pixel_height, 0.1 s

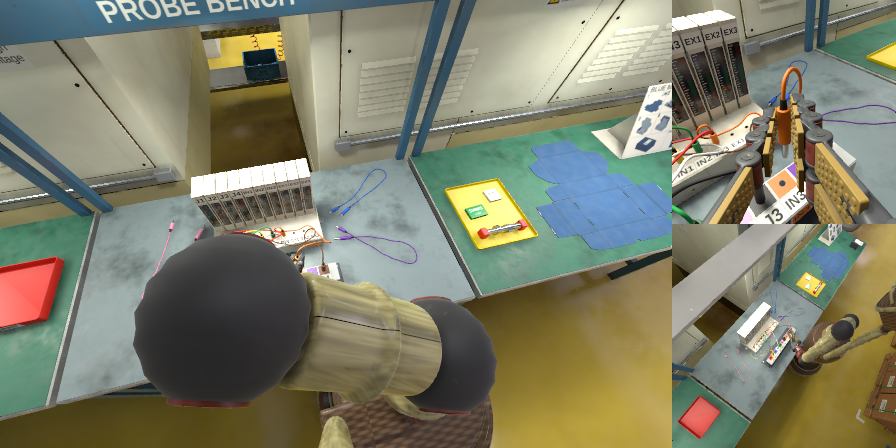R -105 677 292, 38 33 87, 92 -1 -40, 12. Base. Camera 923, 0 85 52, 100 0 0

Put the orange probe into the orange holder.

R296267201510474497495 B500500500
